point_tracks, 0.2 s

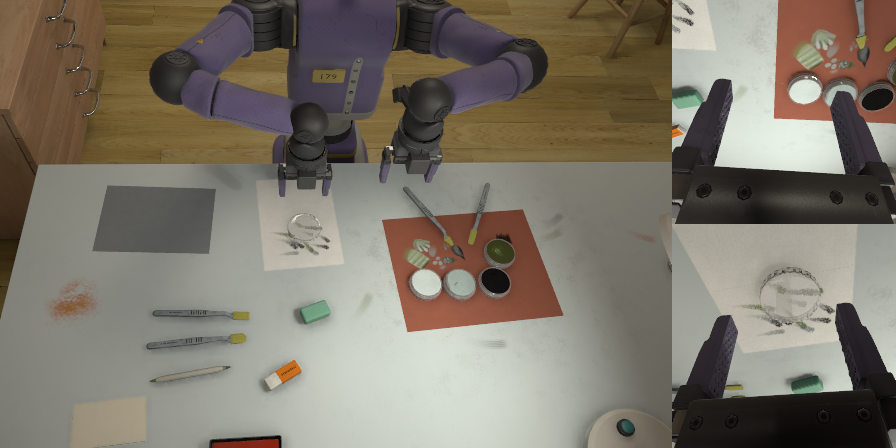R -59 -64 1082, -9 55 83, 99 -2 12, 68. L 120 -83 1002, -9 55 83, 99 -2 12, 68. Camera 958, 9 -55 -83
0: (306.0, 145.8, 0.982)
1: (279.0, 188.6, 1.077)
2: (326.6, 188.1, 1.087)
10: (420.1, 126.2, 0.902)
11: (430.3, 173.9, 1.007)
12: (379.9, 174.4, 0.997)

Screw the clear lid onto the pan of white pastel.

0: (306.5, 151.5, 0.987)
1: (279.5, 194.1, 1.081)
2: (326.9, 192.5, 1.092)
10: (421.3, 133.2, 0.903)
11: (430.7, 178.0, 1.011)
12: (381.5, 182.8, 0.995)
